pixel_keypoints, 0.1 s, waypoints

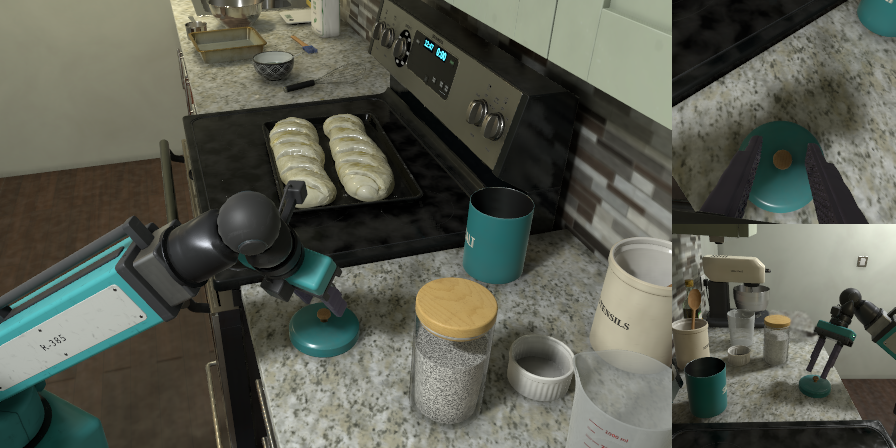R -19 116 968, 30 44 85, 85 28 -45, 46. Camera 685, -1 -84 -54

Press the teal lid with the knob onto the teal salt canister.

R458578507470611505503630507
